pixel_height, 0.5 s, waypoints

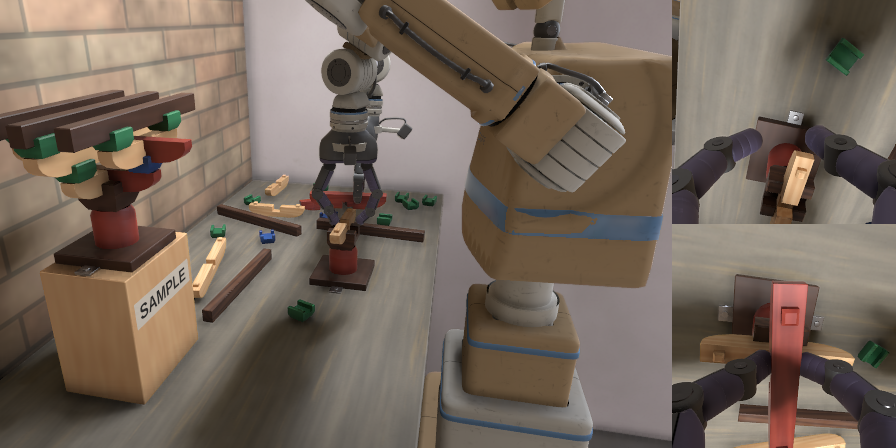R 45 316 938, -6 99 -11, -11 -12 -99, 12, tips 0 -14 145, 0 14 146. L 21 315 819, 0 100 0, -100 0 -5, 28, tips 0 22 146, 0 -22 146. Base. Camera 487, 0 37 93, 100 -1 0

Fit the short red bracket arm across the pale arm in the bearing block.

R353199161501512500489t500528484i500462477 L346215172500500500499t500501500i500500500
